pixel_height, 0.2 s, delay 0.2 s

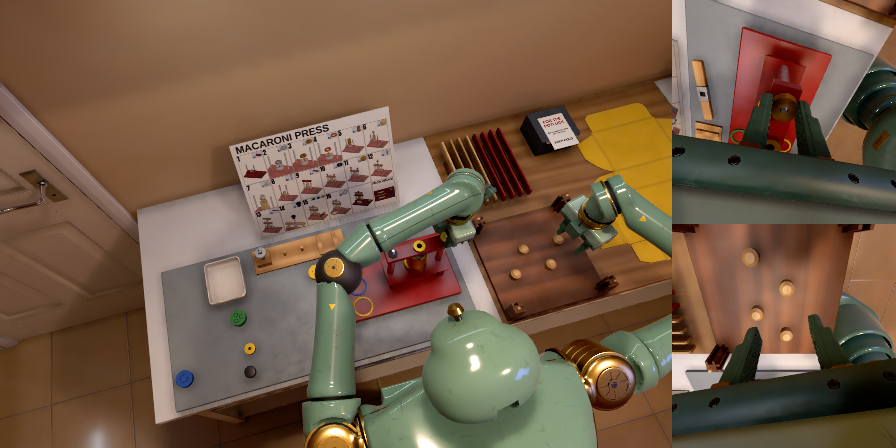R 501 1058 454, 0 100 0, 47 0 -88, 50. L 203 1023 455, -1 100 -1, 31 -1 -95, 25. Base. Camera 1240, -5 90 43, 100 5 0

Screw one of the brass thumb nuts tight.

R570239182 L446236217500602498492 B500500500
